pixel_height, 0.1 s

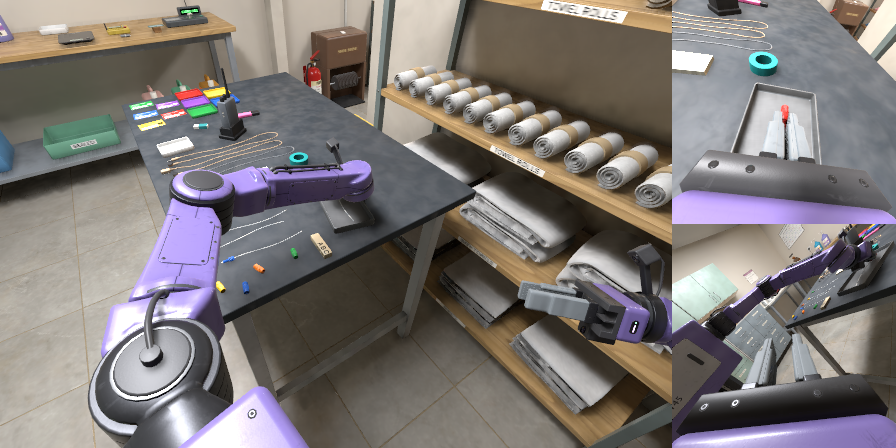R 297 414 289, -96 2 26, 24 51 83, 25. L -16 526 767, -29 50 82, 94 0 33, 8. Camera 553, 0 68 74, 100 0 0

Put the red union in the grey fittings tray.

R531295140 L329177023500500500498
